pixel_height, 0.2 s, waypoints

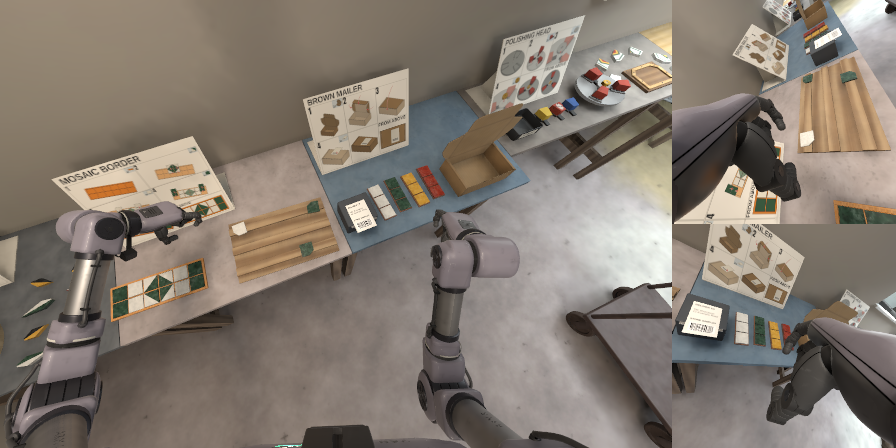R 281 624 214, 0 100 0, 14 0 99, 32, tips 16 14 110, 24 79 111, 5 43 74, -11 40 66, -27 38 60. L -441 664 247, 0 100 0, -68 0 -73, 32, tips 15 -14 109, 24 -79 111, 5 -43 74, -11 -40 66, -27 -37 59. Base. Head -2 68. Camera 881, 0 93 37, 100 0 0

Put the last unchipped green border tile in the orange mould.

done
